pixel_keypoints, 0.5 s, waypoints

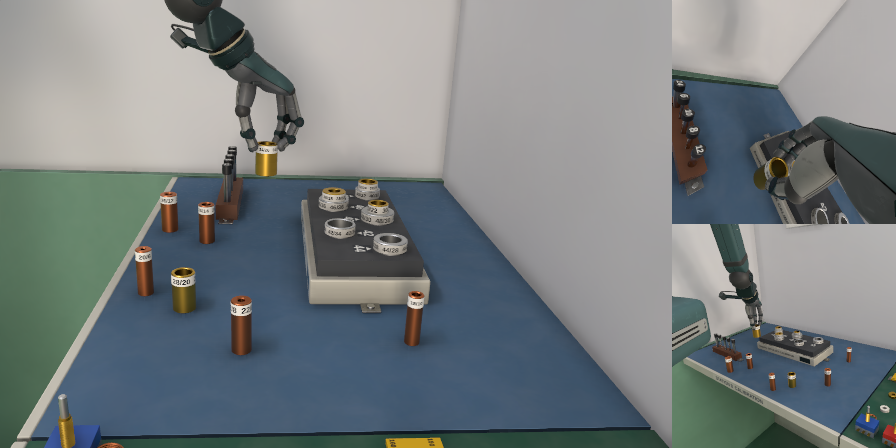R -106 -125 938, -5 94 34, 85 -14 50, 26, tips 15 26 124, 24 67 126, 6 68 125. Camera 356, 5 -94 -34

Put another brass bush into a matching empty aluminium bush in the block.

R484275399470409409492408397t501510498i499494499m500496499
